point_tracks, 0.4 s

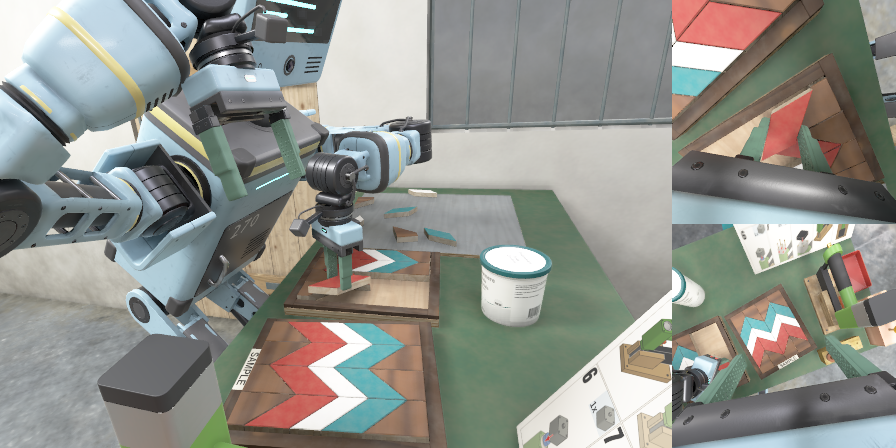R -79 -54 465, 33 93 14, -44 28 -85, 110. L 6 105 779, 6 93 36, -51 -29 81, 40. Base. Camera 444, -7 -93 -36
0: (229.2, 74.4, 0.449)
1: (296.3, 167.2, 0.521)
2: (230.3, 187.8, 0.410)
10: (334.2, 219.3, 0.736)
11: (330.1, 271.0, 0.804)
12: (346.1, 283.2, 0.755)
base: (0.000, 0.000, 0.000)

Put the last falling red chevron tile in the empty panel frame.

10: (334.0, 223.5, 0.740)
11: (330.3, 275.0, 0.806)
12: (345.4, 286.5, 0.761)
